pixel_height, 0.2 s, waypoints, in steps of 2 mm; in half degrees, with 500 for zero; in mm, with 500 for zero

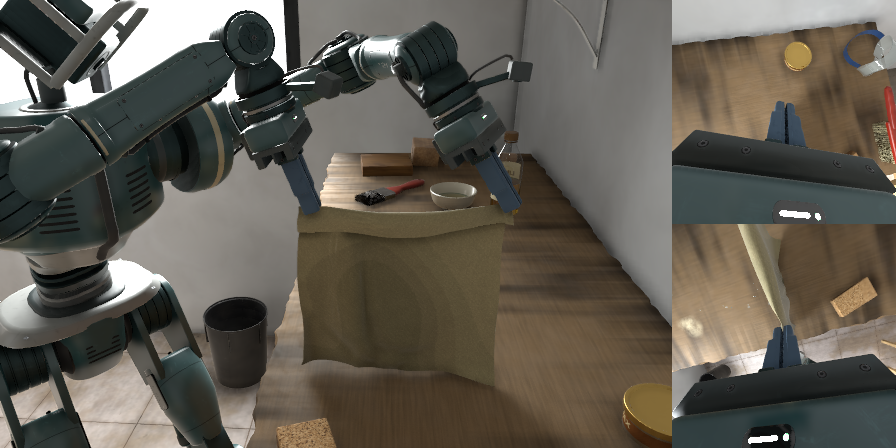R -39 263 675, 34 94 -3, -15 3 -99, 2. L 212 263 667, 50 83 -26, -47 0 -88, 2. Camera 1417, -1 40 92, 100 2 0

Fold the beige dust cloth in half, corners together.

R310200572498500500498 L502191577500499500498
